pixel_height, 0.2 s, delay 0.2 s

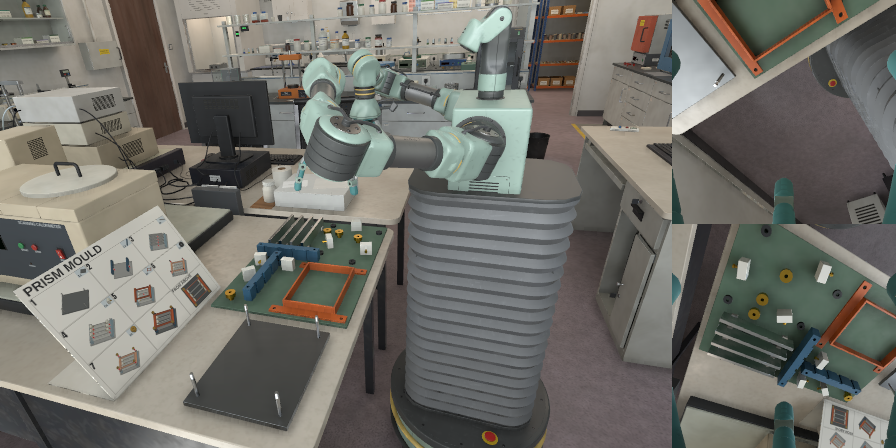R 75 347 1235, 0 100 0, -34 0 -94, 142, tips 0 -82 147, 71 41 147, -71 41 147. L -32 343 928, 0 100 0, 34 0 94, 142, tips 0 82 147, 71 -41 147, -71 -41 147. Base. Camera 692, -3 44 90, 100 6 0

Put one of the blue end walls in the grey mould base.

R365146345500500500500 L330181349500500500500 B489525360
